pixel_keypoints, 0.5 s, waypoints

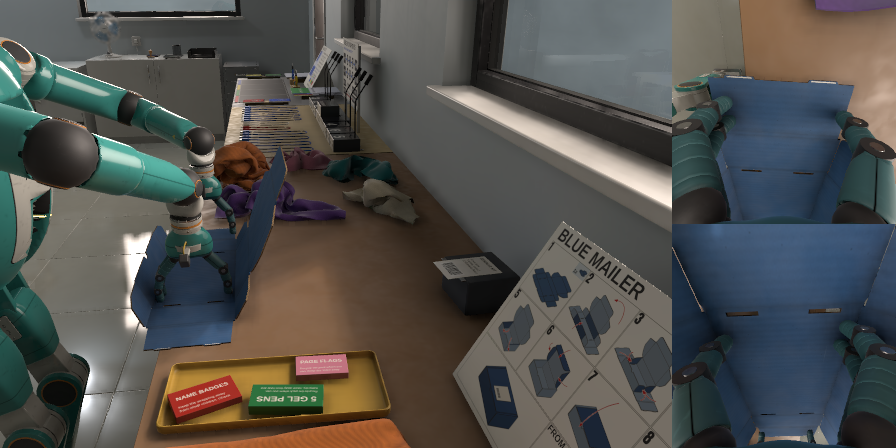R -291 136 1140, -2 88 48, -99 6 -16, 117, tips 0 -67 145, 12 68 146, -12 65 147. L -337 15 1438, -1 93 36, 99 -4 15, 115, tips 0 68 145, 12 -64 147, -12 -63 147. Base. Camera 576, 0 -93 -38

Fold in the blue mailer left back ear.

R354532506391602506327610506t500500501i500496502m500500500 L388412524406486493357475484t500499500i500499499m500498499 B500500500
